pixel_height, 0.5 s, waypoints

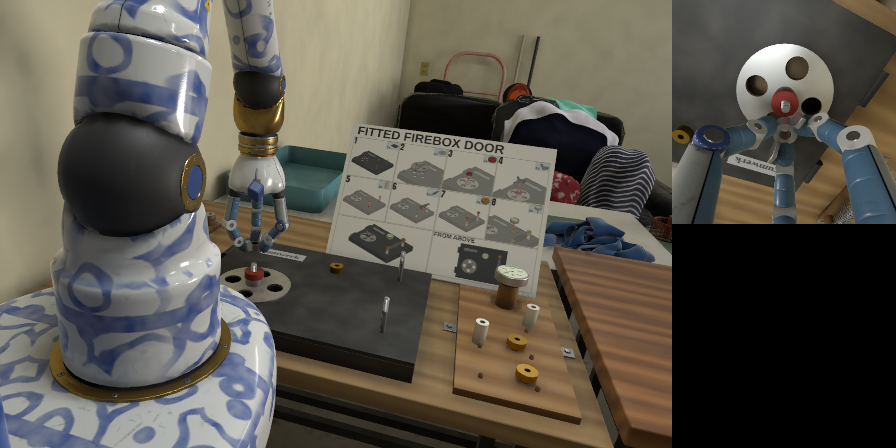R -104 317 725, 1 100 0, -92 0 39, 15, tips 0 -16 147, 15 9 146, -12 8 146. Camera 414, 3 35 93, 100 -9 0

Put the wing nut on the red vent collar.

R254248088500497500485t500513493i484489490m516490490
